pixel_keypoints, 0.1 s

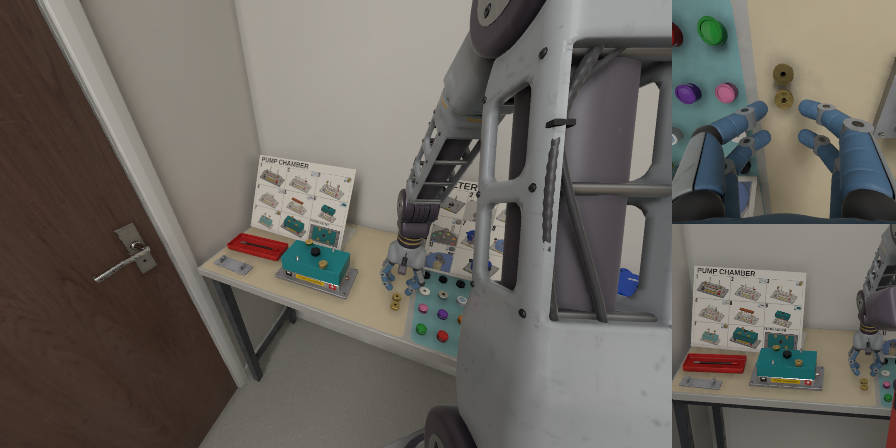R 182 169 645, 0 84 54, -93 -20 31, 32, tips 19 -24 146, 18 23 147, -18 24 147, -18 -23 147. Base. Head -18 33. Camera 541, 0 -84 -54

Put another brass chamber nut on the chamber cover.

R570541504573593502551584506i500500500m500500499r500500500 B500500500 E501500
